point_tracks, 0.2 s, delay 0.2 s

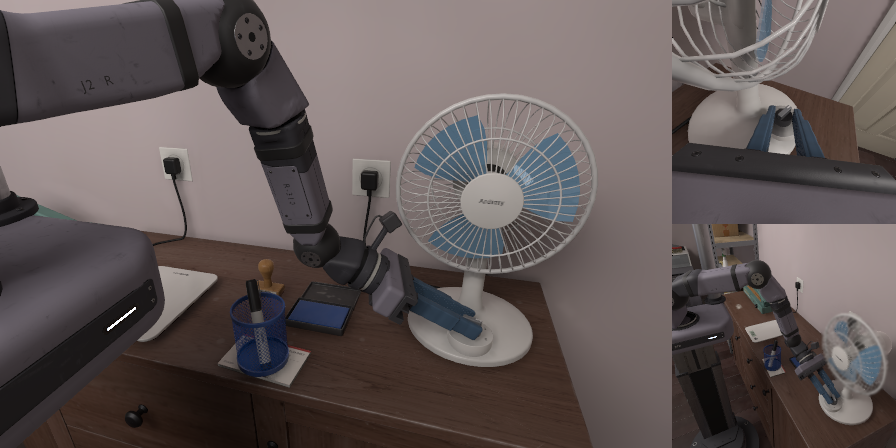R 211 156 625, 88 46 13, -6 38 -92, 31. Camera 452, -1 -92 -40
0: (402.8, 287.9, 0.609)
1: (463.3, 311.7, 0.648)
2: (471.2, 331.2, 0.601)

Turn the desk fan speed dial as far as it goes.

0: (403.0, 280.6, 0.633)
1: (468.1, 312.1, 0.644)
2: (468.4, 327.3, 0.608)
